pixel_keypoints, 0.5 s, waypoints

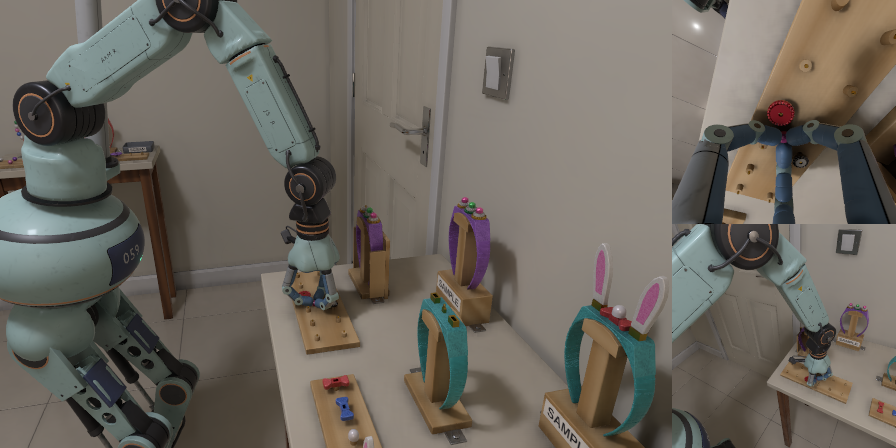R -40 156 954, 2 92 39, 99 -8 14, 7, tips 0 -12 132, 10 6 132, -10 5 132. Base. Camera 526, -1 -92 -39

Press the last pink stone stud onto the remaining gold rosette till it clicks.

R479510491476595492486594491t500506497i493496496m508496495
